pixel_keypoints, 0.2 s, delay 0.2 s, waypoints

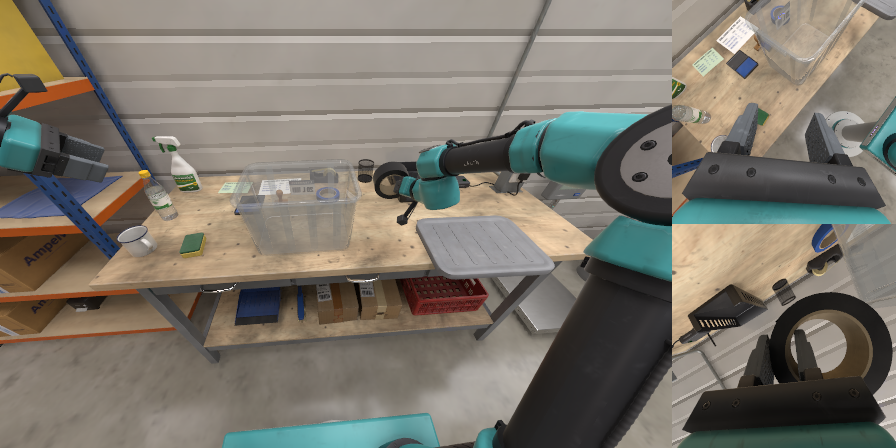R 221 -118 743, -20 -20 96, -94 -24 -25, 27. L -479 -122 446, 51 14 85, 60 64 -47, 60. Camera 1510, 0 -76 -65

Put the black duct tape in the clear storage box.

R589435485566437480562433486 L151364500
